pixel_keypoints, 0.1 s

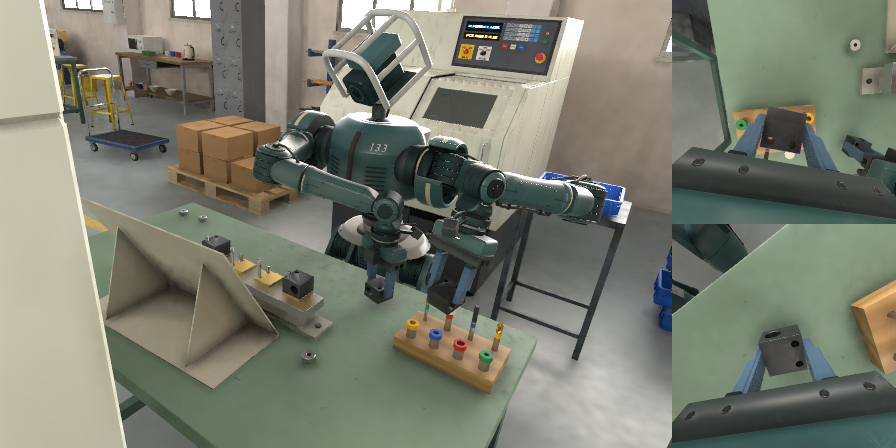R 105 151 1098, -5 91 40, 59 36 -72, 50. L 206 123 849, -24 93 28, -61 -36 71, 50. Base. Camera 631, 6 -91 -41

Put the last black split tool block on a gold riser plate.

R530505491522564491530582491 L629506500596584495620606505 B500500500
